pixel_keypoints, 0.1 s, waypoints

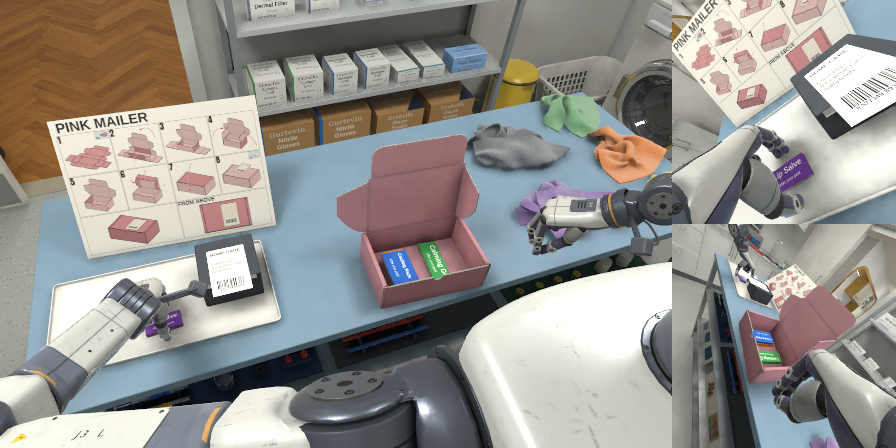R 391 45 905, -17 61 77, -89 -43 15, 0, tips 15 41 124, 24 50 125, 6 50 125, -10 41 60, -22 40 55. L -338 185 924, -1 68 73, 37 68 -63, 60, tips 16 -8 125, 24 -83 126, 7 -84 125, -10 -40 66, -21 -39 59. Base. Camera 833, 1 -68 -74

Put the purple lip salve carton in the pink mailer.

R736473501708538500696529501t501503499i500498499m500498499r500500499l501500500 L311589507330661512327622501t500487499i499507499m500508498r500499498l500500498 B500500500
